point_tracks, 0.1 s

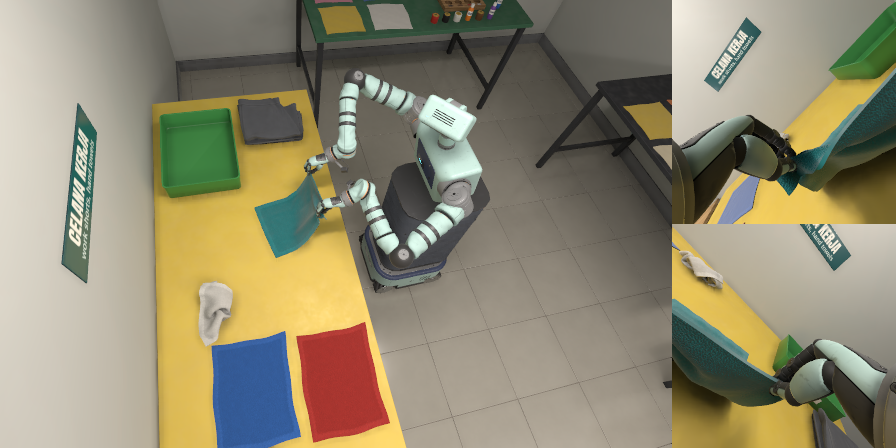R -115 -217 1686, -42 50 76, -89 -6 -45, 0, tips 13 32 104, 19 41 105, 3 40 106. L -62 -44 1592, -48 54 68, 82 0 58, 0, tips 11 -34 104, 18 -45 104, 3 -44 107. Base. Camera 1532, 9 -49 -87
0: (319.0, 154.0, 1.595)
1: (310.1, 172.1, 1.690)
2: (305.8, 171.5, 1.681)
3: (0.013, 0.032, 0.104)
4: (0.019, 0.041, 0.105)
5: (0.003, 0.040, 0.106)
10: (334.0, 194.3, 1.510)
11: (321.6, 212.1, 1.597)
12: (317.4, 212.0, 1.586)
13: (0.011, -0.034, 0.104)
14: (0.018, -0.045, 0.104)
15: (0.003, -0.044, 0.107)
base: (0.000, 0.000, 0.000)

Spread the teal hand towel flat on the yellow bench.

0: (318.5, 154.3, 1.596)
1: (309.8, 172.4, 1.691)
2: (305.4, 171.8, 1.682)
3: (0.019, 0.072, 0.076)
4: (0.012, 0.011, 0.085)
5: (0.005, 0.024, 0.095)
10: (333.5, 194.5, 1.510)
11: (321.2, 212.3, 1.598)
12: (317.0, 212.2, 1.587)
13: (0.019, -0.073, 0.076)
14: (0.016, -0.020, 0.089)
15: (0.005, -0.026, 0.095)
